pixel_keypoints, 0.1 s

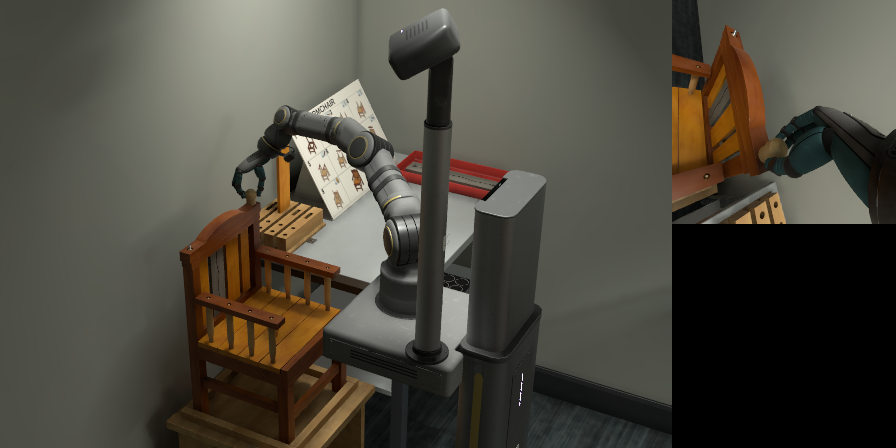R -219 -80 2797, 0 88 47, -99 7 -13, 24, tips 13 19 105, 18 58 106, 3 55 105. Base. Camera 1782, 0 -88 -47

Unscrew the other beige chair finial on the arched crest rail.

R412388500424454497404451503t500498500i500501500m500502500 B500500500
